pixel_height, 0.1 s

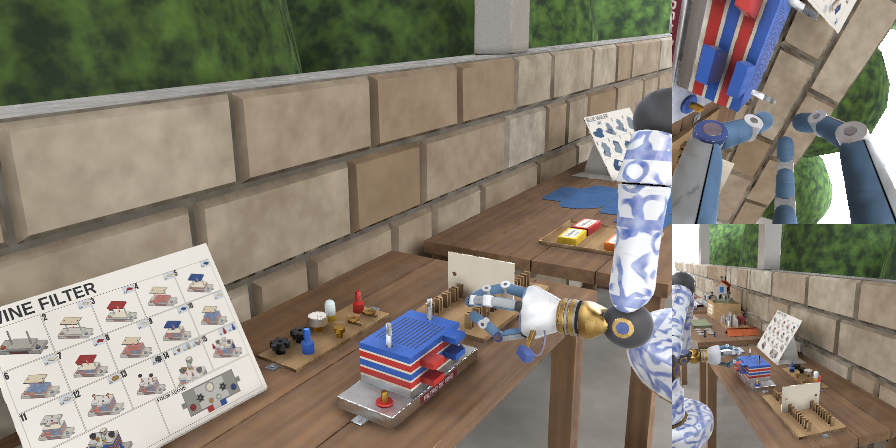R 227 470 1063, -82 7 57, -2 -100 9, 22, tips 0 -21 146, 16 9 145, -15 10 146. Base. Camera 630, -1 28 96, 100 5 0

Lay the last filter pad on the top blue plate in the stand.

R461287178504487477503t500500500i502501501m497500500 B500500500
